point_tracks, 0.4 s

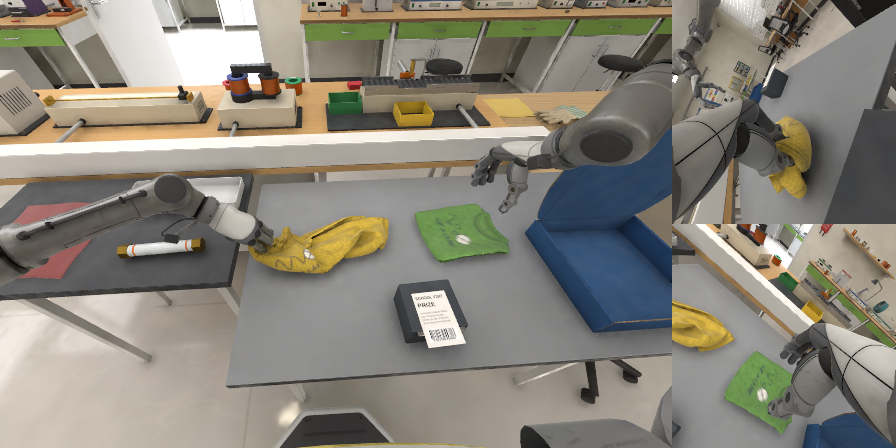R 328 -66 561, 0 66 75, -19 -74 65, 68, tips 12 9 134, 25 93 135, 6 93 135, -11 94 131. L -188 55 684, 31 38 87, -88 -23 41, 0, tips 17 -39 135, 26 -53 136, 5 -55 137, -11 -51 131. Base. Head -3 49. Camera 623, 0 -66 -75
0: (519.2, 141.6, 0.471)
1: (502.2, 206.6, 0.532)
2: (478.3, 178.9, 0.589)
3: (0.012, 0.009, 0.134)
4: (0.025, 0.093, 0.135)
5: (0.006, 0.093, 0.135)
6: (-0.011, 0.094, 0.131)
10: (232.1, 227.3, 0.580)
11: (259.3, 243.3, 0.688)
12: (265.2, 245.3, 0.680)
13: (0.017, -0.039, 0.135)
14: (0.026, -0.053, 0.136)
15: (0.005, -0.055, 0.137)
16: (-0.011, -0.051, 0.131)
base: (0.000, 0.000, 0.000)
head: (-0.051, 0.850)

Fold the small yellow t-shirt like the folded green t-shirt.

0: (519.2, 141.6, 0.470)
1: (502.3, 206.7, 0.532)
2: (478.3, 178.8, 0.589)
3: (0.011, 0.009, 0.134)
4: (0.025, 0.094, 0.135)
5: (0.006, 0.094, 0.135)
10: (232.7, 227.1, 0.581)
11: (259.9, 243.1, 0.690)
12: (265.8, 245.1, 0.681)
13: (0.022, -0.082, 0.112)
14: (0.018, -0.028, 0.122)
15: (0.005, -0.039, 0.128)
